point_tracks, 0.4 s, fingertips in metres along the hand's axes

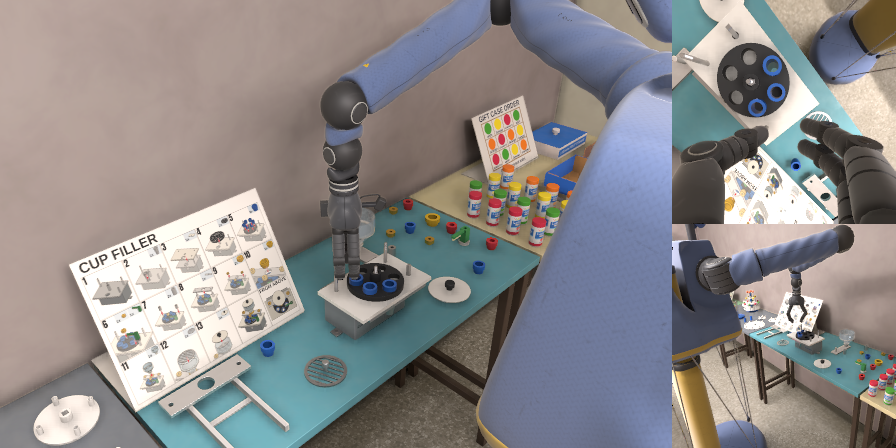R 23 86 1315, 4 87 50, 0 50 -87, 39, tips 0 -32 176, 15 30 178, -15 30 178. Base. Camera 961, -1 -86 -52
0: (343.9, 214.1, 1.255)
1: (345.5, 255.1, 1.341)
2: (346.0, 270.2, 1.289)
3 thumb: (0.000, -0.032, 0.176)
4 index: (0.015, 0.030, 0.178)
5 middle: (-0.015, 0.030, 0.178)
base: (0.000, 0.000, 0.000)

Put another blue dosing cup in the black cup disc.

0: (298.3, 223.7, 1.234)
1: (302.6, 264.4, 1.320)
2: (301.1, 280.3, 1.269)
3 thumb: (0.000, -0.031, 0.176)
